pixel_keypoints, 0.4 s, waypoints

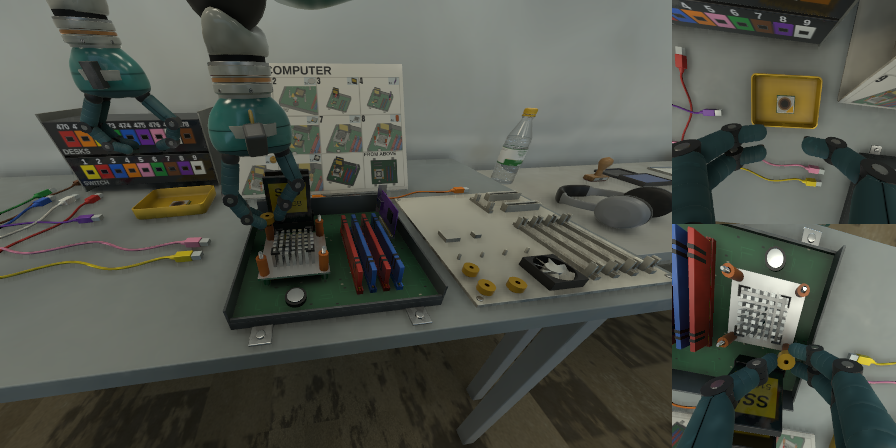R -97 -15 322, 0 84 55, -92 22 -33, 11, tips 0 -15 145, 12 13 147, -12 14 147. L -337 -131 402, -3 79 61, 98 -10 17, 33, tips 0 26 130, 12 -24 131, -12 -25 131. Base. Head -8 33. Camera 234, 0 -84 -54

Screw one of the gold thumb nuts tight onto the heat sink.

R413348489436487464426480523t500515493i500488495m500488495 L273270500327389499298391501t500500500i500500500m500500500 B500500500
